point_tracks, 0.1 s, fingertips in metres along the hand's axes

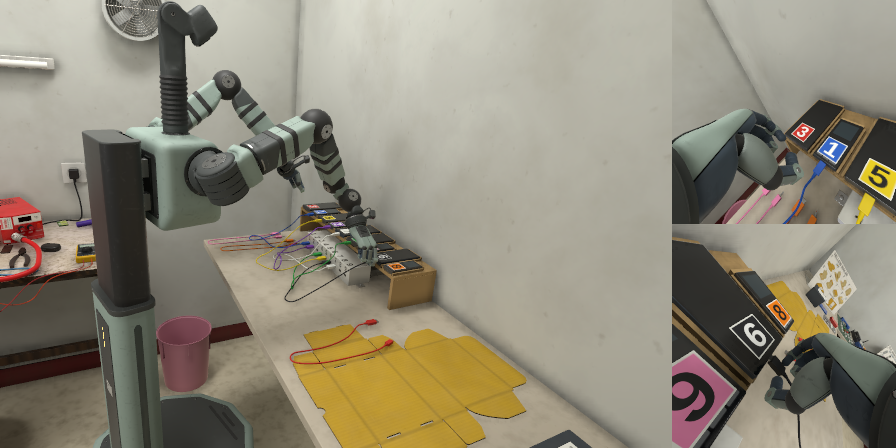R 91 121 1315, -4 95 31, 46 29 -84, 10, tips 14 23 90, 14 55 92, 6 36 62, -8 34 55. L -122 -124 1657, 43 83 36, 12 34 -93, 11, tips 14 -23 90, 15 -56 92, 5 -36 62, -8 -34 55. Base. Camera 647, 8 -94 -33
0: (368.0, 225.5, 1.278)
1: (363.0, 261.7, 1.327)
2: (368.2, 265.4, 1.302)
3 thumb: (0.014, 0.023, 0.090)
4 index: (0.014, 0.055, 0.092)
5 middle: (0.006, 0.036, 0.062)
6 ring: (-0.008, 0.034, 0.055)
10: (287.8, 162.1, 1.614)
11: (302.7, 191.3, 1.643)
12: (302.3, 189.0, 1.672)
13 thumb: (0.014, -0.023, 0.090)
14 index: (0.015, -0.056, 0.092)
15 middle: (0.005, -0.036, 0.062)
16 ring: (-0.008, -0.034, 0.055)
base: (0.000, 0.000, 0.000)

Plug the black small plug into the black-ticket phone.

0: (363.1, 226.2, 1.270)
1: (362.4, 261.5, 1.326)
2: (367.3, 265.1, 1.302)
3 thumb: (0.015, 0.024, 0.090)
4 index: (0.015, 0.054, 0.091)
10: (287.7, 162.0, 1.613)
11: (302.6, 191.2, 1.642)
12: (302.2, 188.9, 1.671)
15 middle: (0.005, -0.037, 0.063)
